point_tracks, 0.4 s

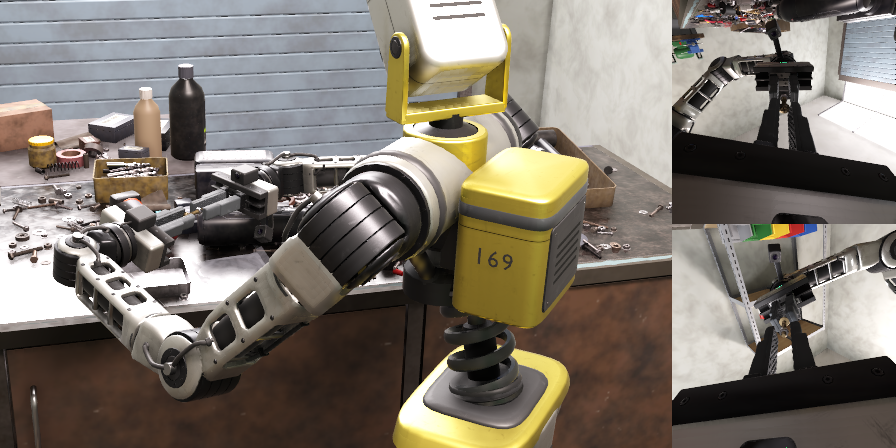R -212 -23 1604, -61 29 -74, 79 33 -52, 17. L -240 -9 1569, 60 -29 74, -75 -53 40, 12. Camera 1619, 3 -92 -39
0: (252.6, 188.5, 1.693)
1: (194.0, 204.7, 1.614)
2: (210.6, 212.2, 1.595)
10: (122.6, 240.7, 1.480)
11: (174.0, 211.8, 1.576)
12: (188.1, 222.6, 1.563)

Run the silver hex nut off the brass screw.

0: (253.0, 188.5, 1.694)
1: (199.6, 211.4, 1.612)
2: (206.1, 205.7, 1.598)
10: (122.7, 240.5, 1.481)
11: (179.3, 211.0, 1.568)
12: (183.3, 223.1, 1.571)
